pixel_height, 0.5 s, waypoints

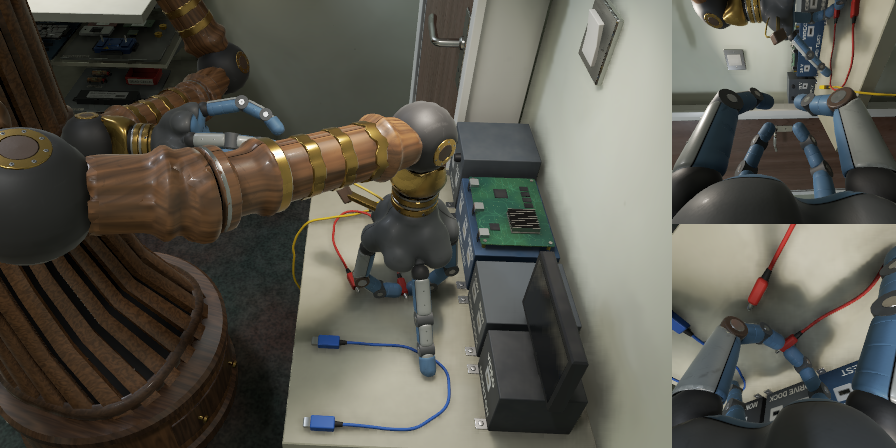R 102 677 558, 1 100 -1, 99 -1 16, 6, tips 0 -12 162, 143 0 160, 0 13 162, -135 0 167. L -98 541 729, 100 3 -5, -6 71 -71, 47, tips 0 33 178, 33 0 179, 0 -33 179, -33 0 179. Camera 679, 0 69 72, 100 0 0

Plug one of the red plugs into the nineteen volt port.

R403275038500500500494t500511491i487500510m500481485r505500504 L271150137500500500501t500500500i500500500m500500500r500500500
